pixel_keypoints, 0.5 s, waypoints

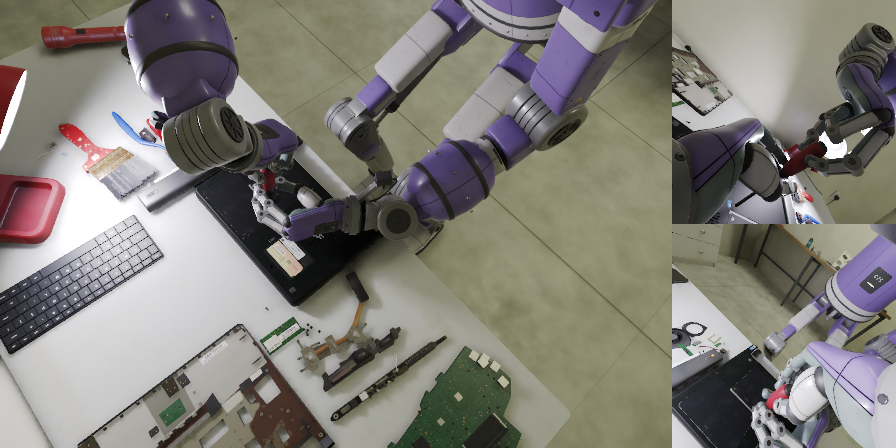R -109 -80 744, -8 49 87, 59 -68 43, 12, tips 15 35 123, 24 61 125, 4 63 125, -10 43 56. L -119 -58 787, -80 -56 24, 60 -67 45, 10, tips 16 -30 125, 21 -54 126, 4 -55 125, -10 -35 99. Base. Camera 788, 8 -45 -89

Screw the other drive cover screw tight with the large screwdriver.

R425343509423418518435423498t505533484i497482493m501481491r500501500 L484507501432440499422454502t500500500i500500500m500500500r500500499 B500500500
